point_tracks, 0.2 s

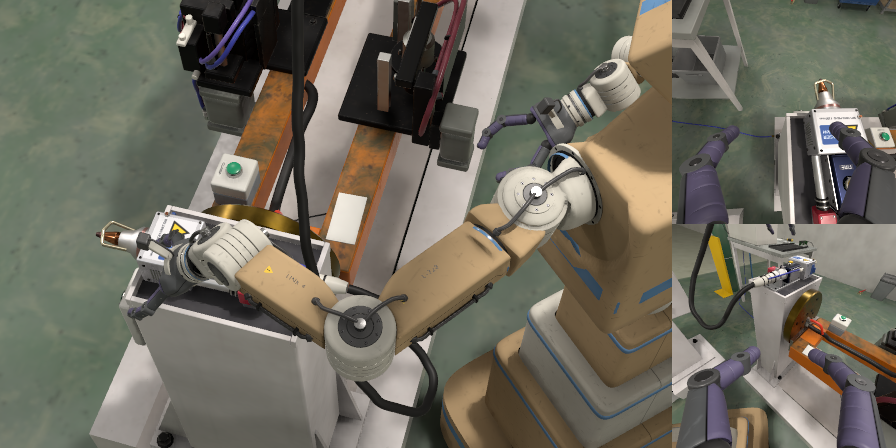R 274 -112 1797, -82 51 25, -37 -81 46, 55, tips 0 -36 146, 0 36 146. L -296 84 1636, -59 18 79, 28 -87 41, 105, tips 0 61 145, 0 -60 147. Camera 1780, -4 -53 -85
0: (554.0, 121.2, 1.767)
1: (503.0, 175.5, 1.780)
2: (484.0, 141.5, 1.814)
3: (0.000, -0.036, 0.146)
4: (0.000, 0.036, 0.146)
10: (183.4, 265.0, 1.542)
11: (161.0, 241.9, 1.662)
12: (133.3, 312.3, 1.611)
13: (0.000, 0.061, 0.145)
14: (0.000, -0.060, 0.147)

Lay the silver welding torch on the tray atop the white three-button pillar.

done
